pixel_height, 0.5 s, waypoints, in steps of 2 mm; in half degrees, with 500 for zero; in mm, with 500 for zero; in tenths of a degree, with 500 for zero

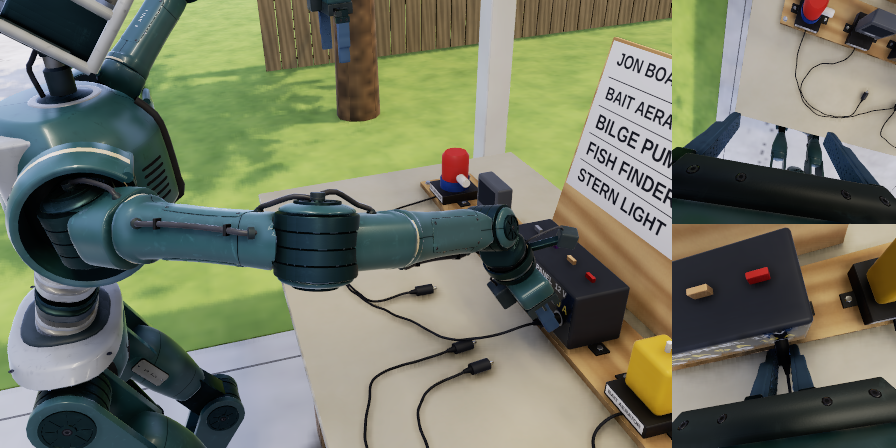R 279 600 716, 49 87 11, 22 0 -97, 16. L -22 285 1180, 0 100 0, 29 0 -96, 110. Base. Camera 1496, -4 50 87, 100 7 0

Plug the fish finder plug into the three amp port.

R543317448500500500522 L334048606 B500500500
